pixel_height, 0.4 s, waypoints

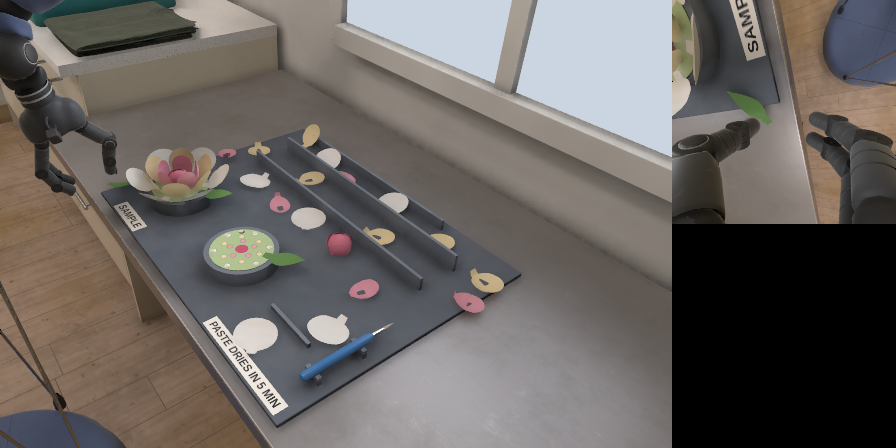R -482 595 952, 20 97 16, -91 24 -35, 63, tips 0 -43 176, 15 42 178, -15 42 178. Base. Camera 634, 2 60 80, 100 -3 0

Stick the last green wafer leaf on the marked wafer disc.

R085177033496470491501t500500500i500500500m500500500 B500500500
